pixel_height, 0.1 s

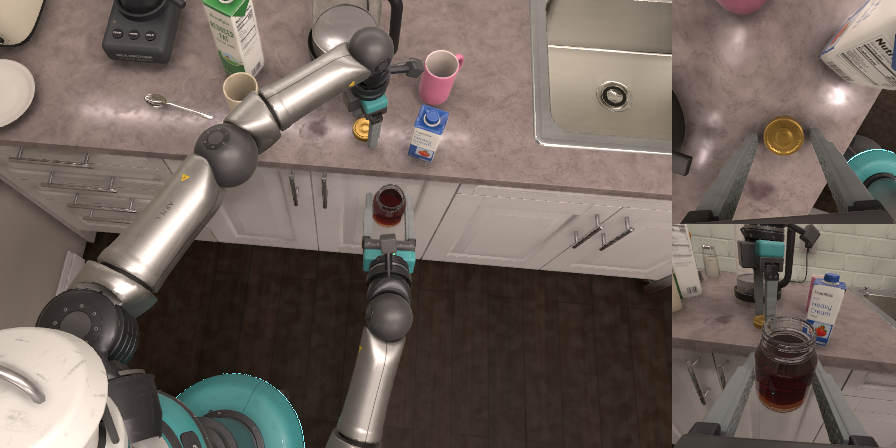R 91 892 359, 6 32 94, 100 -1 -5, 55. L 53 918 524, 1 100 0, 38 0 -92, 61. Camera 936, 0 94 34, 100 0 0

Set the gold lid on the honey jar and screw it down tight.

R387201045500500500490 L364127014500500500500
